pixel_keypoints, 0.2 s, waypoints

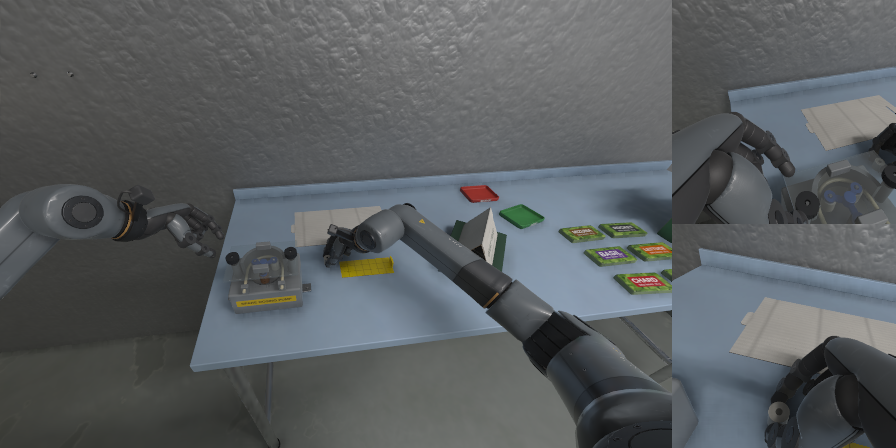R -18 94 736, -46 74 49, -3 -57 82, 5, tips 17 32 123, 25 63 124, 6 45 63, -14 43 56. L -251 39 551, 57 63 53, 14 56 -82, 19, tips 17 -21 123, 26 -71 125, 6 -44 75, -13 -40 67. Base. Head -14 39. Camera 1405, 0 -78 -63

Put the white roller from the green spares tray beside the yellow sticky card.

R514502501492557496492544506t500498500i500501500m500500500r500500500 L322468501374537496378517505t500500500i500500500m500500500r500500499 B500500500 E500500
